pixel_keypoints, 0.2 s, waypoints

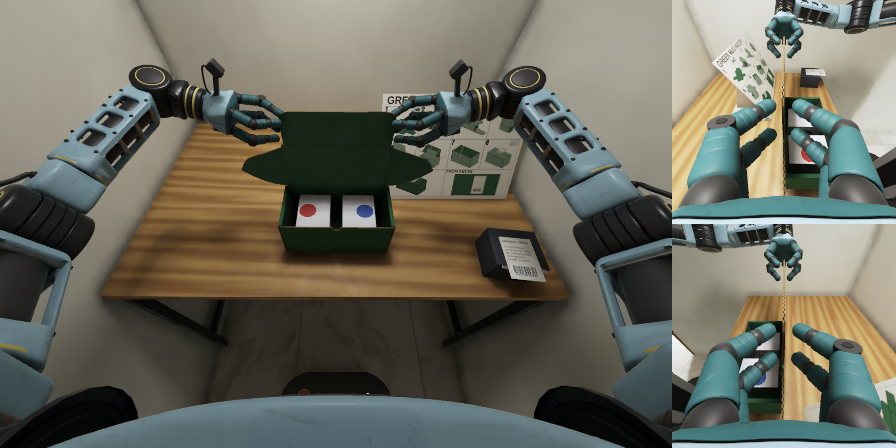R 132 -206 518, -95 17 26, 1 -82 57, 16, tips 18 -16 131, 19 16 131, -19 16 131, -19 -16 131. L -129 -208 518, 95 18 25, -1 82 -57, 16, tips 19 16 131, 19 -16 131, -19 -16 131, -19 16 131. Base. Head 0 54. Camera 1385, 0 -58 -81

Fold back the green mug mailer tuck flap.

R614331491553363500552346494t500500501i500500499m500500499r500500500 L387329495446360506448346493t500500500i500500500m500500501r500500500 B500500500 E501500
